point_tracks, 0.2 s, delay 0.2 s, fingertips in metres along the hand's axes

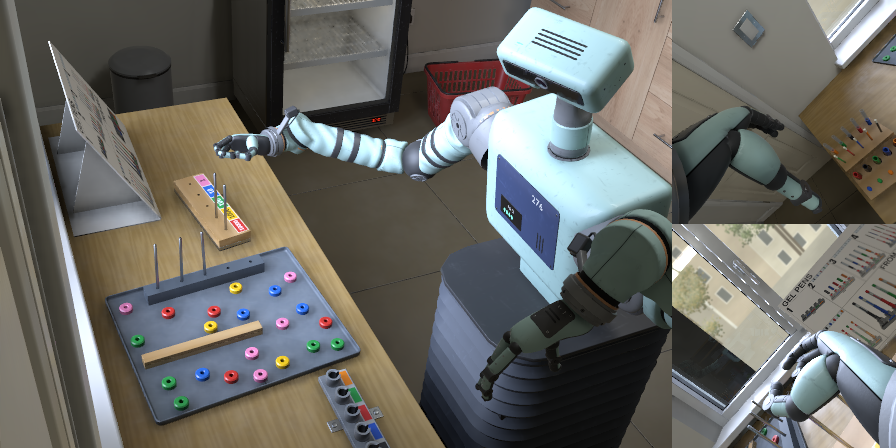R -221 -139 1670, -25 52 -82, -97 -16 19, 11, tips 15 23 91, 14 56 92, 5 36 62. L 217 178 945, -6 79 62, 92 -20 34, 81, tips 13 10 103, 18 -89 104, 3 -90 105. Base. Camera 1137, 6 -78 -62
0: (248.2, 131.8, 1.768)
1: (235.8, 157.4, 1.667)
2: (221.7, 155.2, 1.673)
3 thumb: (0.015, 0.023, 0.091)
4 index: (0.014, 0.056, 0.092)
5 middle: (0.005, 0.036, 0.062)
10: (541.4, 300.5, 0.871)
11: (554.5, 363.4, 0.962)
12: (482.7, 385.9, 0.928)
13 thumb: (0.013, 0.010, 0.103)
14 index: (0.018, -0.089, 0.104)
15 middle: (0.003, -0.090, 0.105)
base: (0.000, 0.000, 0.000)

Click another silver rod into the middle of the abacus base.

0: (255.0, 157.4, 1.697)
1: (235.5, 182.9, 1.595)
2: (222.0, 179.2, 1.603)
4 index: (0.014, 0.055, 0.092)
10: (540.8, 301.2, 0.871)
11: (554.1, 364.1, 0.962)
12: (482.2, 386.6, 0.928)
